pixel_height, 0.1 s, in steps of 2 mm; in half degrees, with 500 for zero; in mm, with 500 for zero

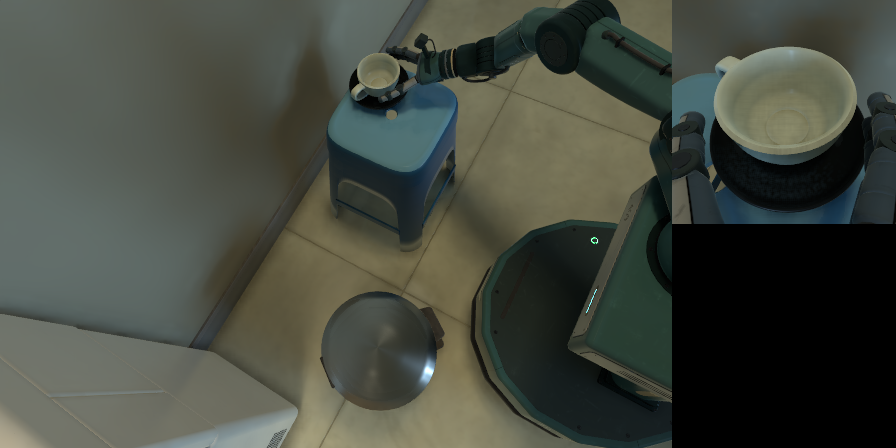R 16 842 659, -92 36 18, 19 0 98, 106, tips 0 -64 122, 10 63 123, -10 63 123. Camera 1357, -11 93 34, 99 12 0

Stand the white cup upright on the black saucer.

R401069267500500500500t500499500i500500500m500499500
